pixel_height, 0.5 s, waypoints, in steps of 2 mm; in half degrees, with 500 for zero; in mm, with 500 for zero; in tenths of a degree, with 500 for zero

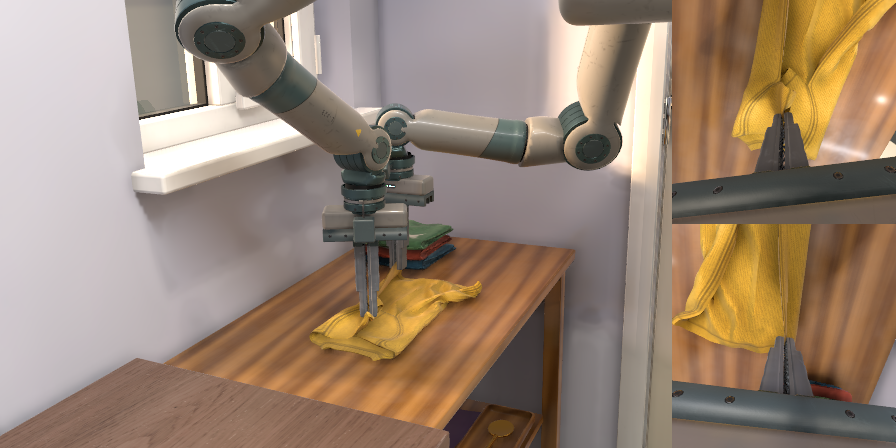R 93 461 1357, -1 100 0, -87 -1 49, 3. L 28 459 1131, 0 100 0, 100 0 -8, 3. Base. Camera 1285, -1 27 96, 100 5 0

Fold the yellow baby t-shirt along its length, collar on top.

R397257415500500499497 L368303416500501500497 B500500500
